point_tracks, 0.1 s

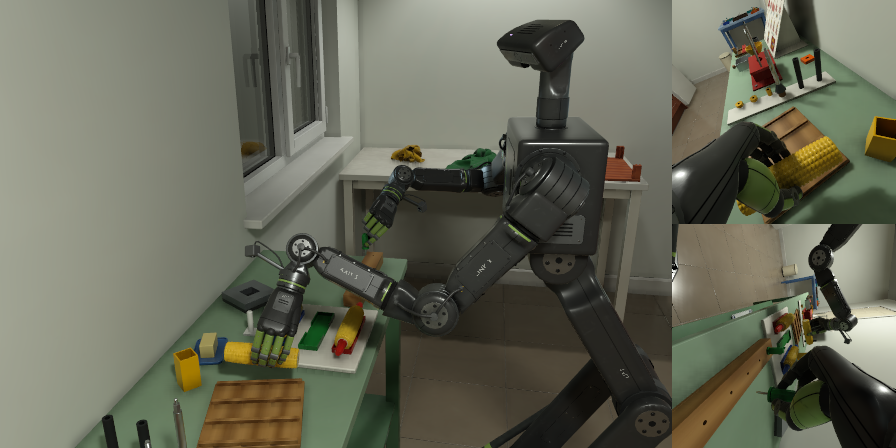R 89 50 1707, -62 76 18, 3 26 -96, 2, tips 15 35 124, 16 61 125, 6 44 66, -9 40 58, -21 39 53. L -150 261 1217, -26 87 41, 17 -38 91, 37, tips 16 -20 125, 21 -72 125, 4 -72 126, -12 -72 122, -27 -69 109. Base. Camera 743, -3 -94 -34
0: (392.7, 208.2, 1.685)
1: (365.7, 239.2, 1.718)
2: (366.3, 241.4, 1.696)
3: (0.015, 0.035, 0.124)
4: (0.016, 0.061, 0.125)
5: (0.006, 0.044, 0.066)
6: (-0.009, 0.040, 0.058)
7: (-0.021, 0.039, 0.053)
10: (274.3, 302.8, 1.167)
11: (265.4, 342.9, 1.243)
12: (257.5, 359.0, 1.191)
13: (0.016, -0.020, 0.125)
14: (0.021, -0.072, 0.125)
15: (0.004, -0.072, 0.126)
16: (-0.012, -0.072, 0.122)
17: (-0.027, -0.069, 0.109)
base: (0.000, 0.000, 0.000)

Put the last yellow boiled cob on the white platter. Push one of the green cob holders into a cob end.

0: (385.9, 200.0, 1.656)
1: (360.2, 233.7, 1.682)
2: (360.3, 234.9, 1.663)
3: (0.018, 0.063, 0.112)
4: (0.020, 0.034, 0.113)
5: (0.006, 0.044, 0.064)
6: (-0.009, 0.041, 0.057)
7: (-0.020, 0.040, 0.052)
10: (283.5, 293.9, 1.168)
11: (273.3, 331.0, 1.248)
12: (264.0, 342.8, 1.212)
13: (0.018, -0.049, 0.116)
14: (0.021, -0.056, 0.121)
15: (0.004, -0.063, 0.123)
16: (-0.012, -0.069, 0.121)
17: (-0.027, -0.068, 0.109)
